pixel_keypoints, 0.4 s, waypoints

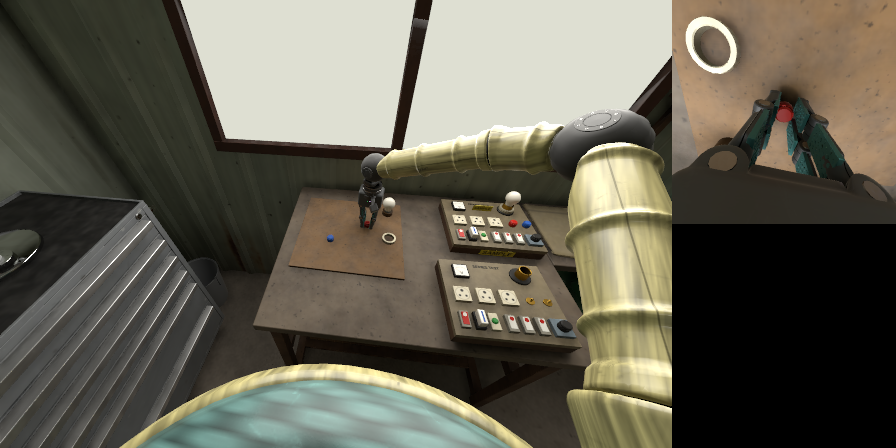R 119 -12 939, -1 70 71, -96 -20 19, 21. Base. Camera 690, 0 -71 -71

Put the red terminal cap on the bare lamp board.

R542450460542491465533489462 B500500500
